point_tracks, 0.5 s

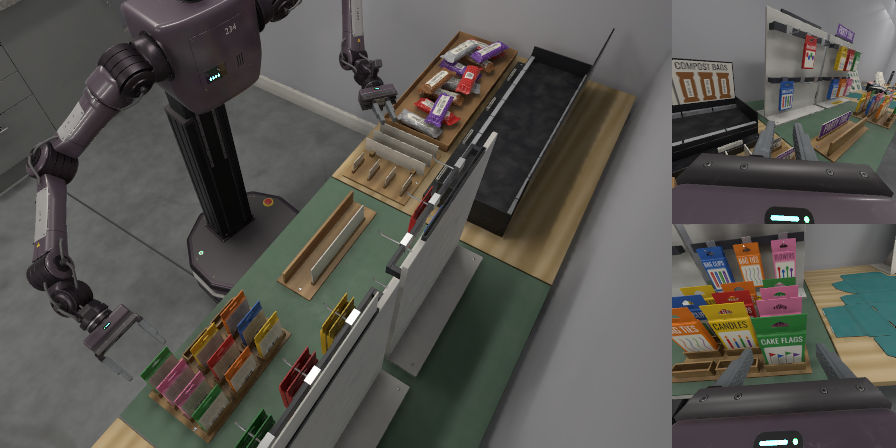R -431 301 1081, 76 65 5, -55 68 -49, 90. L 155 -314 1430, 28 81 -52, -96 23 -16, 26. Base. Camera 1153, 0 -59 -81
0: (101.9, 322.7, 1.075)
1: (161.3, 337.3, 1.108)
2: (125.0, 377.1, 1.054)
10: (374.1, 90.8, 1.492)
11: (379.7, 119.2, 1.426)
12: (394.2, 116.2, 1.433)
base: (0.000, 0.000, 0.000)

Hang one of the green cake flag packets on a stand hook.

0: (103.2, 321.9, 1.075)
1: (162.5, 336.6, 1.108)
2: (126.2, 376.3, 1.055)
10: (374.1, 90.9, 1.492)
11: (379.7, 119.3, 1.426)
12: (394.2, 116.3, 1.433)
